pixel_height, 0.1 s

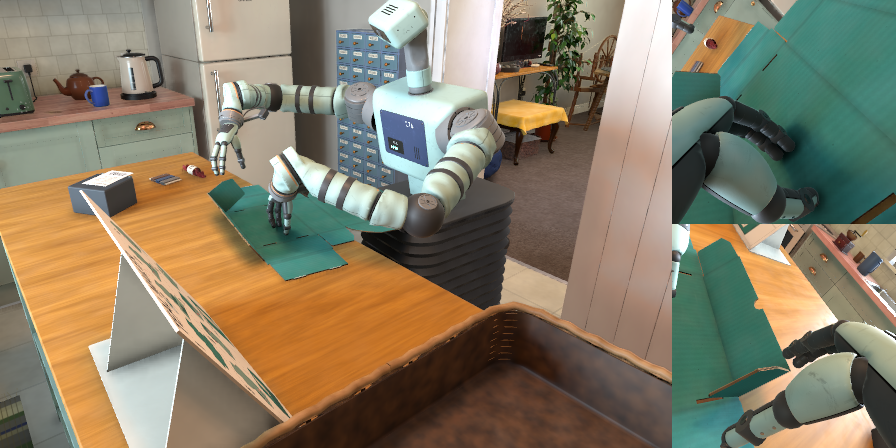R -280 411 1268, 8 99 -14, -38 -10 -92, 77, tips 23 -2 106, 18 87 105, 3 89 105. L -136 508 1103, 0 100 0, 50 0 -87, 37, tips 13 -16 104, 18 -64 105, 4 -66 104. Base. Camera 522, -1 41 91, 100 1 0

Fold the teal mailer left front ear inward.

R229167110500500500504t491492498i499502499m500501500 L281229006500500500496t500496500i500502500m500500500 B500500500
